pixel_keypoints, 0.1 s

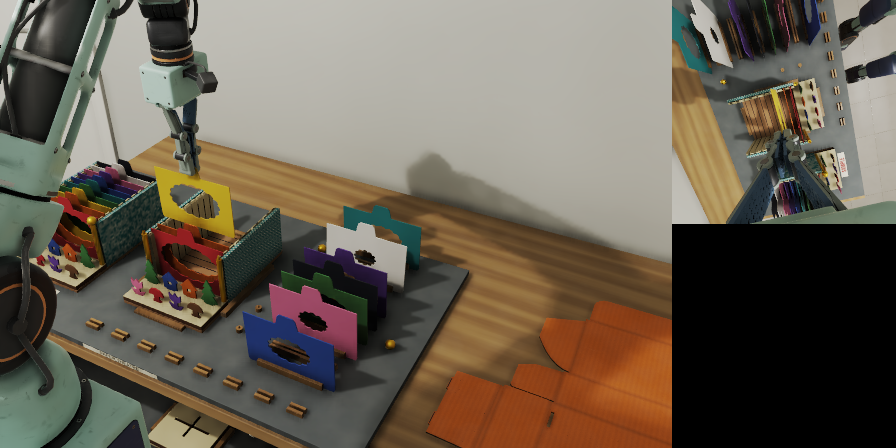R -248 -104 1144, 1 82 57, -46 51 -73, 1. Base. Camera 1620, 0 -83 -56

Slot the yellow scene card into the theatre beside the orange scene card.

R345321506358414504351420508
